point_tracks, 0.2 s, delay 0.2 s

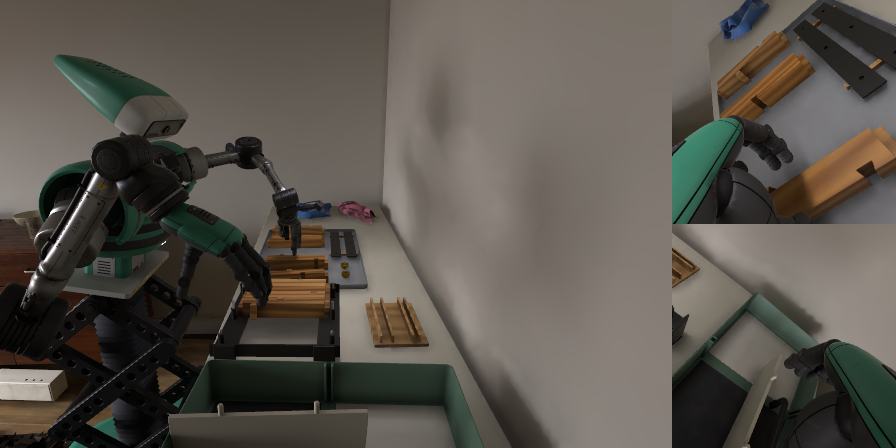R -163 97 585, -1 95 30, 100 0 3, 96, tips 15 -12 123, 21 106 124, 4 106 125, -13 107 122, -28 104 102. L -137 80 1361, 0 96 29, 1 29 -96, 49, tips 15 -15 124, 23 -78 125, 6 -79 125, -10 -40 66, -21 -39 60. Base. Camera 566, 0 -95 -30
0: (215.2, 209.9, 0.549)
1: (181.2, 290.1, 0.583)
2: (262.2, 289.8, 0.586)
3: (0.015, -0.012, 0.123)
4: (0.021, 0.106, 0.124)
5: (0.004, 0.106, 0.125)
6: (-0.013, 0.107, 0.122)
7: (-0.028, 0.104, 0.102)
10: (293.3, 212.5, 1.326)
11: (293.5, 250.6, 1.328)
12: (295.2, 243.4, 1.394)
13: (0.015, -0.015, 0.124)
14: (0.023, -0.078, 0.125)
15: (0.006, -0.079, 0.125)
16: (-0.010, -0.040, 0.066)
17: (-0.021, -0.039, 0.060)
base: (0.000, 0.000, 0.000)

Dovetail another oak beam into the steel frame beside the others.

0: (214.8, 210.0, 0.548)
1: (180.8, 290.3, 0.583)
2: (261.9, 290.0, 0.586)
10: (293.3, 214.0, 1.328)
11: (293.6, 252.0, 1.330)
12: (295.0, 244.8, 1.396)
13: (0.015, -0.014, 0.124)
16: (-0.010, -0.041, 0.066)
